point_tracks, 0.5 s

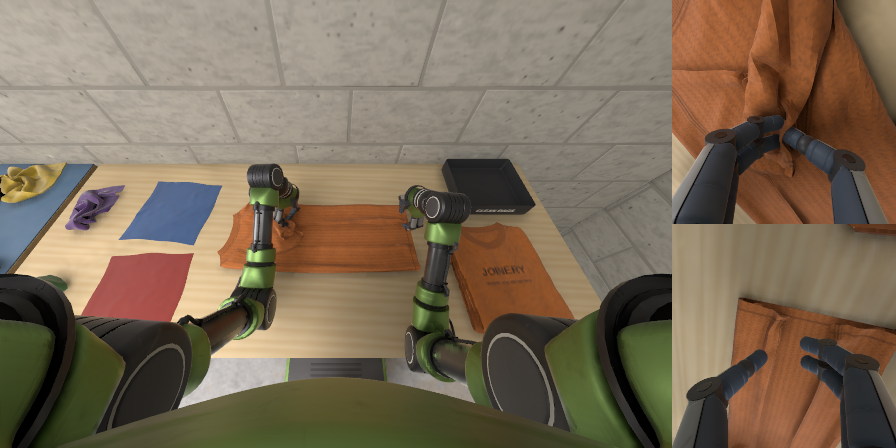R 232 -24 749, 0 34 94, 31 89 -32, 36, tips 0 -27 146, 12 26 147, -12 25 147. L -181 -12 817, -17 66 73, 69 -45 57, 0, tips 0 7 140, 12 -9 143, -12 -8 143. Base. Head 0 58. Camera 721, 0 -53 -85
0: (416.8, 200.2, 0.636)
1: (401.0, 208.6, 0.758)
2: (407.9, 223.3, 0.740)
3: (0.000, -0.027, 0.146)
4: (0.012, 0.026, 0.147)
5: (-0.012, 0.025, 0.147)
10: (285.6, 194.9, 0.729)
11: (287.5, 218.4, 0.823)
12: (283.1, 220.8, 0.811)
13: (0.000, 0.007, 0.140)
14: (0.012, -0.009, 0.143)
15: (-0.012, -0.008, 0.143)
base: (0.000, 0.000, 0.000)
head: (0.000, 1.011)

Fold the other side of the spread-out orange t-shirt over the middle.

0: (416.7, 200.3, 0.636)
1: (401.0, 208.7, 0.758)
2: (407.9, 223.4, 0.740)
3: (0.000, -0.026, 0.146)
4: (0.012, 0.025, 0.147)
5: (-0.012, 0.026, 0.147)
10: (285.0, 195.2, 0.728)
11: (287.0, 218.7, 0.822)
12: (282.5, 221.2, 0.810)
13: (0.000, -0.008, 0.133)
14: (0.012, 0.005, 0.138)
15: (-0.012, 0.005, 0.138)
